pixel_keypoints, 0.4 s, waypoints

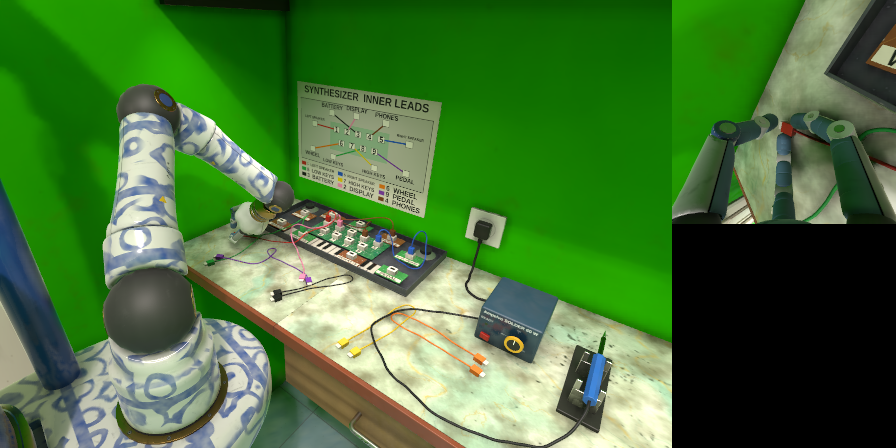R -280 19 1066, -58 33 74, 47 88 -2, 18, tips 0 -16 146, 15 9 146, -15 8 146. Base. Camera 1427, 3 -88 -47

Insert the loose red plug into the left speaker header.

R419486500397497500405518499t500499501i501501501m498502502
